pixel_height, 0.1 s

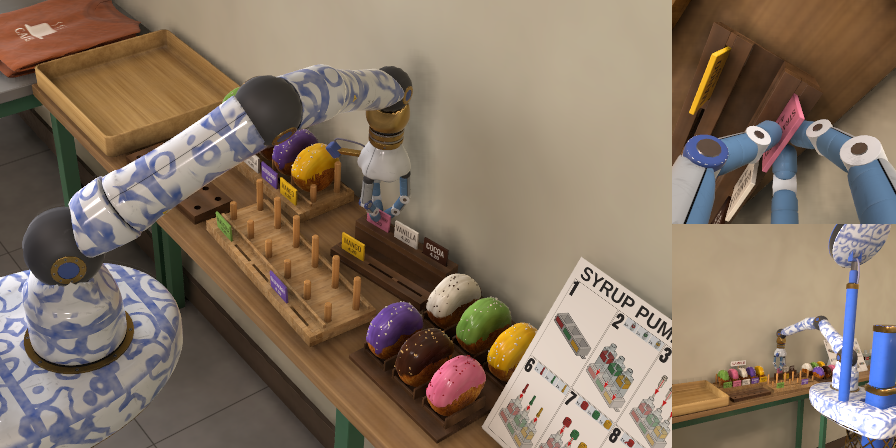R 114 1093 1461, 0 100 1, 69 0 73, 7, tips 0 -11 148, 10 7 148, -10 7 148. Base. Camera 1170, 2 61 79, 100 -3 0

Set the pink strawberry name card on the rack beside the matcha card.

R379210077500500500496t500500498i495496499m499500499 B500500500
